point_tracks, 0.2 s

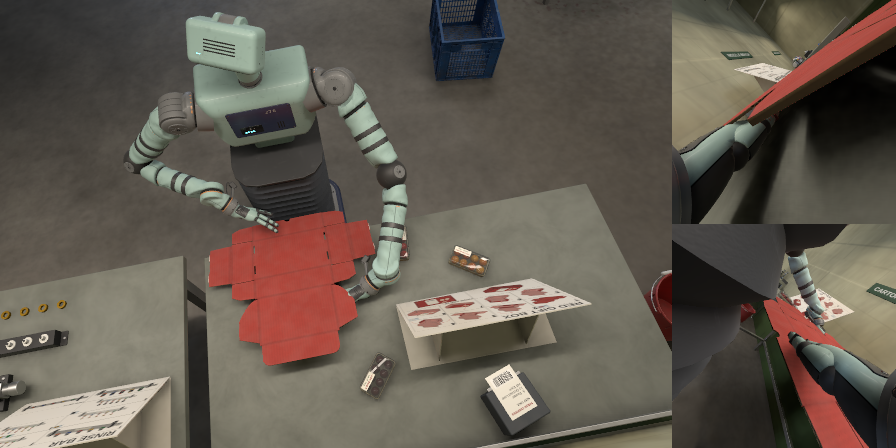R -264 5 1513, 35 52 78, 82 23 -53, 24, tips 46 87 63, 23 121 81, 3 127 88. L 20 262 1351, -27 59 76, 78 -33 53, 25, tips 47 -87 63, 23 -121 81, 3 -129 86. Base. Camera 2096, -9 -43 -90
0: (242.4, 205.5, 1.420)
1: (255.7, 222.9, 1.524)
2: (264.8, 225.8, 1.501)
3: (0.046, 0.087, 0.063)
4: (0.023, 0.121, 0.081)
5: (0.003, 0.127, 0.088)
10: (352.7, 287.8, 1.260)
11: (346.8, 302.8, 1.363)
12: (335.7, 309.1, 1.339)
13: (0.047, -0.087, 0.063)
14: (0.023, -0.121, 0.081)
15: (0.003, -0.129, 0.086)
base: (0.000, 0.000, 0.000)

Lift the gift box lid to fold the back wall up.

0: (242.8, 202.5, 1.404)
1: (255.9, 220.2, 1.509)
2: (264.7, 223.5, 1.486)
10: (352.8, 287.7, 1.260)
11: (346.8, 302.8, 1.363)
12: (335.9, 309.0, 1.339)
